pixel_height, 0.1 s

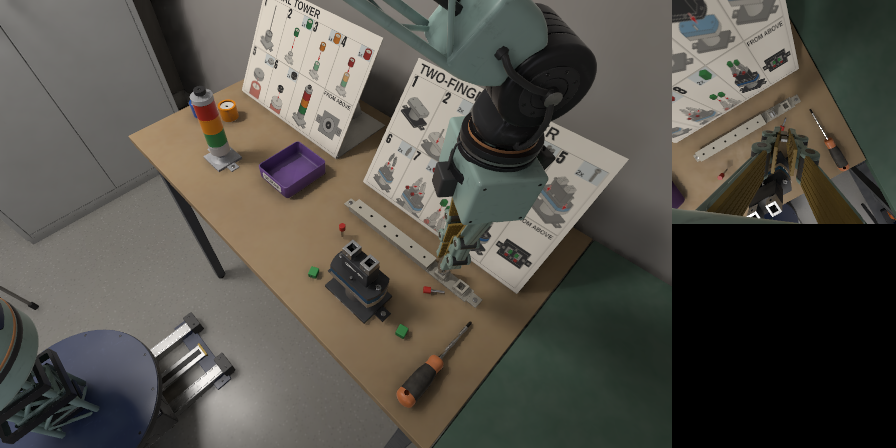R 185 541 337, 1 100 0, 9 0 -100, 13. Base. Camera 687, -1 80 60, 100 1 0

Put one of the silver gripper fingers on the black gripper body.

R438248163500458501488 B500500500
